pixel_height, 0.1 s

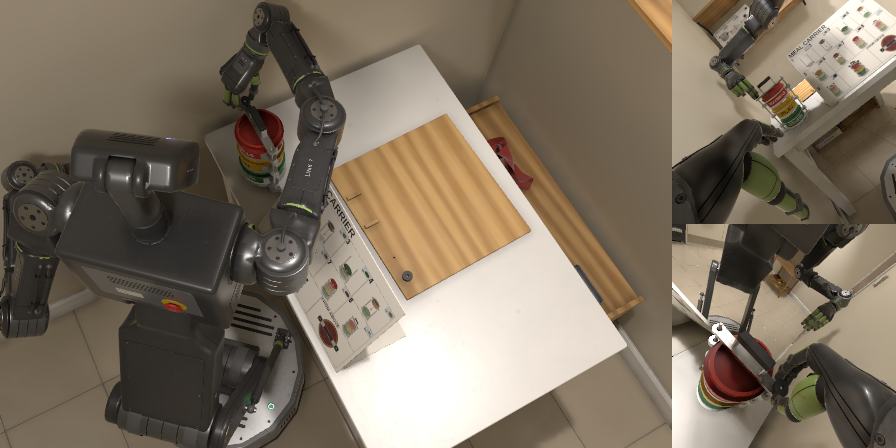R -162 1422 920, -1 100 0, -74 -1 -68, 18, tips 16 30 124, 24 62 126, 6 64 125, -10 40 62, -21 39 56. L -462 1506 724, 35 93 13, -86 37 -35, 96, tips 15 12 123, 21 -106 124, 4 -106 125, -13 -107 122, -28 -104 102. Base. Camera 1650, 4 92 39, 100 -4 0

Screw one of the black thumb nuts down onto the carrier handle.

R244099228500502500485t500514496i498491497m500491497r500500497l500500498 L115187143 B500500500
